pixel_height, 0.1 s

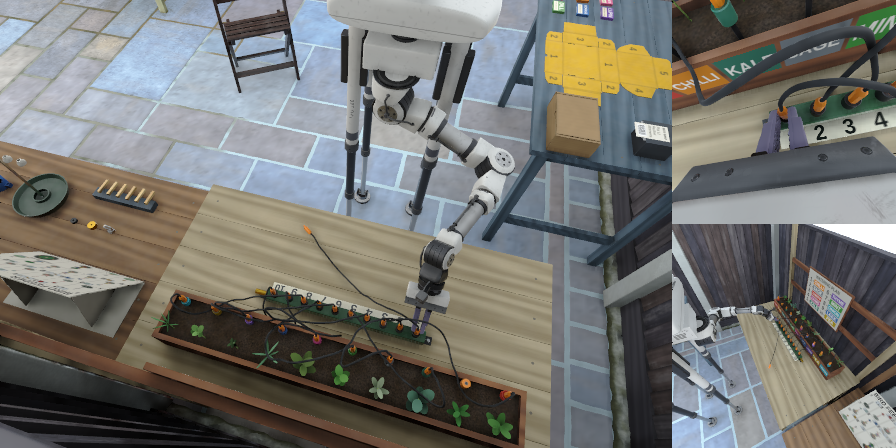R 206 1083 296, -19 74 -64, -95 2 31, 12. Base. Camera 1151, -2 86 51, 100 2 0

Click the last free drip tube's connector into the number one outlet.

R417326068500500500514 B500500500
